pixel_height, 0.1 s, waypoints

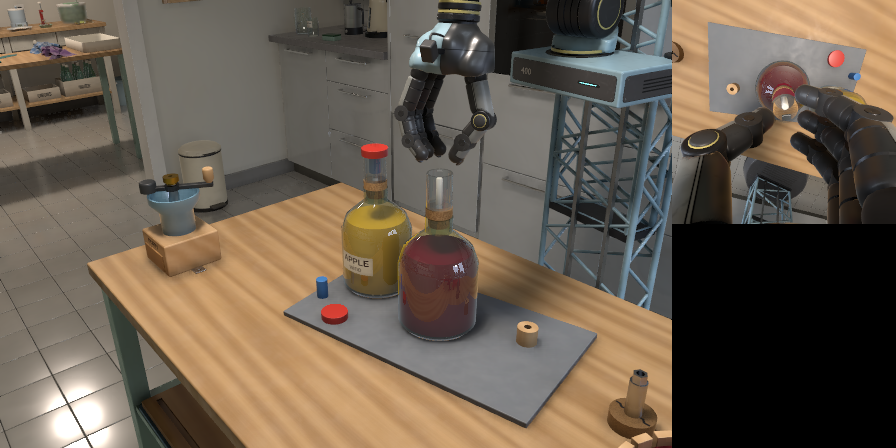R 148 282 880, -11 99 -12, -82 -2 58, 25, tips 0 -23 176, 30 20 178, 0 26 180, -30 19 178. Camera 600, -2 42 91, 100 5 0

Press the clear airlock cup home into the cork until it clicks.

R444141322511500490494t500500500i500500500m500494498r500500500
